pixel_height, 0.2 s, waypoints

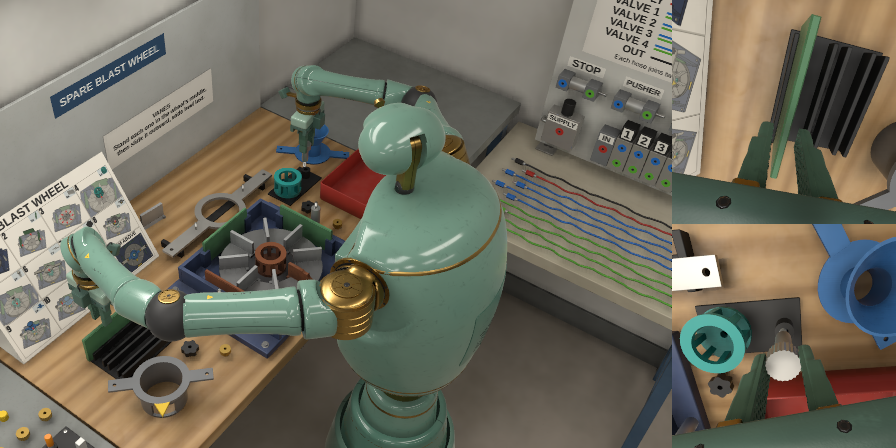R -13 1340 1737, -1 100 0, 44 0 90, 28. L -444 1354 1116, 1 100 0, 82 -1 -57, 22. Base. Camera 1438, 3 69 73, 100 -5 0

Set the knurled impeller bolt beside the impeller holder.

R307146092499500499472 L100316084500500500500 B500500500
